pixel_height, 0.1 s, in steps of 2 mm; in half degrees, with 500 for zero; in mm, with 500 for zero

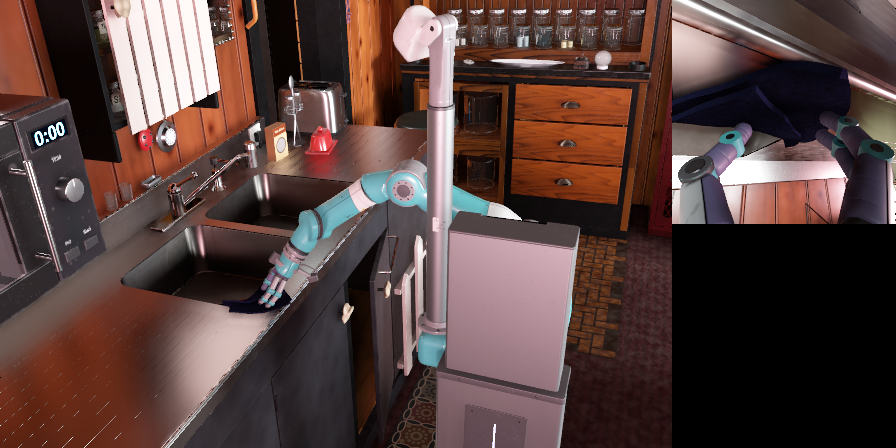R -242 907 1438, -62 78 -7, 11 0 -99, 58, tips 0 -36 122, 10 37 123, -10 35 123. Camera 1839, -3 45 89, 100 7 0

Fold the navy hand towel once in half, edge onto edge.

R265293465499500500502t500499500i500500501m500500500
